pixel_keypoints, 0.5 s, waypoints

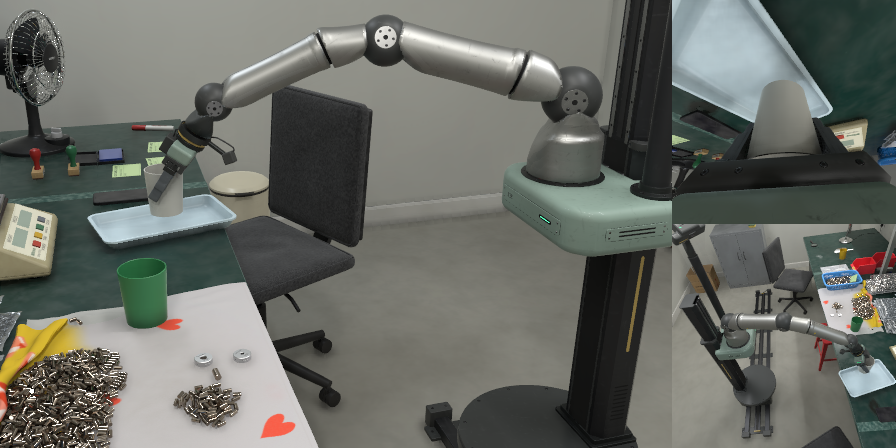R -369 -76 1600, -56 76 35, -6 38 -92, 78. Base. Camera 638, 0 -93 -38

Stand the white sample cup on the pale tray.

R348395532328449530315470535 B500500500
